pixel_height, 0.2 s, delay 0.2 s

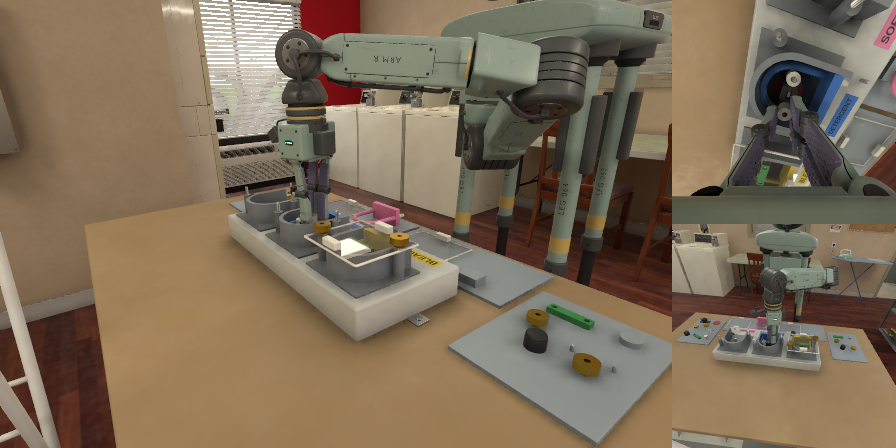R -49 201 628, 0 100 0, 63 0 77, 15. Base. Camera 309, -1 34 94, 100 3 0

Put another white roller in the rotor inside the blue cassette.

R311214098500500500494
